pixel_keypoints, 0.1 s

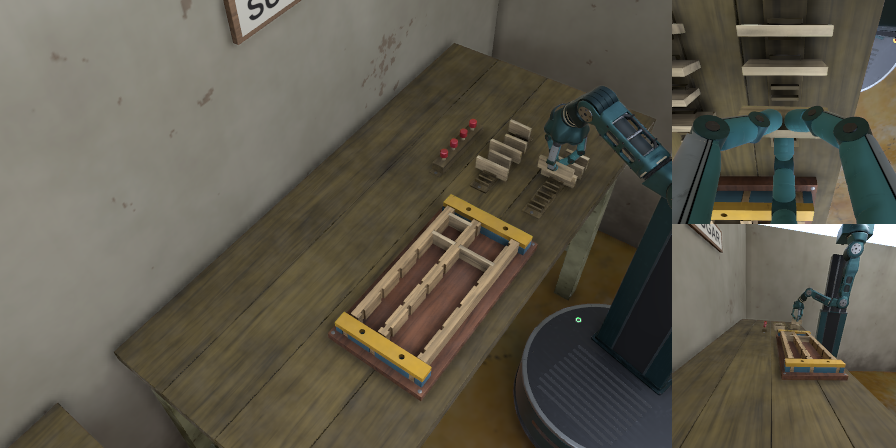R 544 -153 1590, 7 63 77, 35 71 -61, 8, tips 0 -11 150, 9 5 150, -14 8 152. Base. Camera 1260, -7 -64 -77

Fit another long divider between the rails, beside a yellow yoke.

R728349495716400493720408496t500503498i493496496m510494495 B500500500
